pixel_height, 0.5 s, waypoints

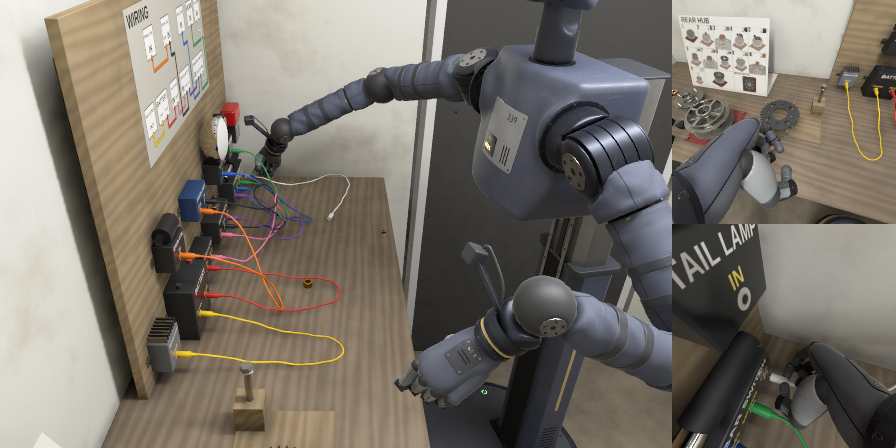R -258 745 1533, -50 83 -25, -1 28 96, 0, tips 17 39 105, 18 60 108, 7 45 63, -10 43 56, -22 42 51. L 133 590 571, -14 84 52, 84 -17 51, 10, tips 18 -29 107, 17 -65 108, 7 -43 74, -10 -40 66, -21 -39 59. Base. Camera 781, 1 51 86, 100 -1 0

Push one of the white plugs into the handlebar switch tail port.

R249178037500500500500t503511494i501489494m500499501r500499500l501499501 L421373191500500500499t500500500i500499500m500500500r500500500l500500500
